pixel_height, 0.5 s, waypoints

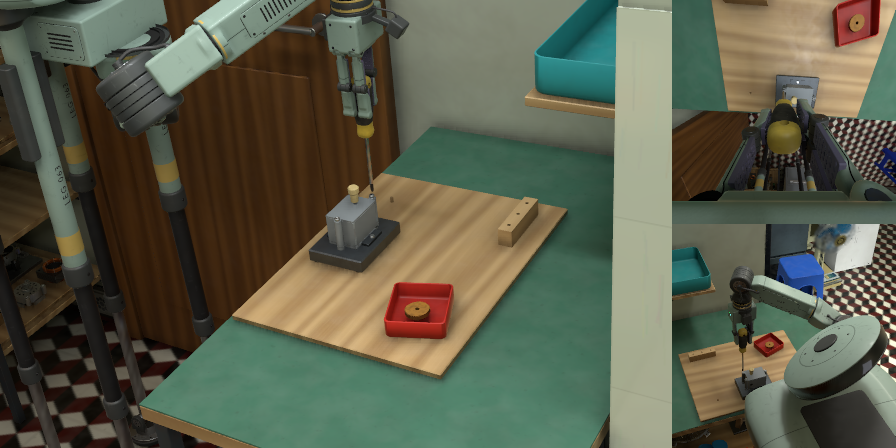R -43 742 1573, 0 100 0, -47 0 -88, 31. Base. Camera 1008, -6 52 85, 99 11 0

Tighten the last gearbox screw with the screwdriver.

R363097268500360500469 B500500500
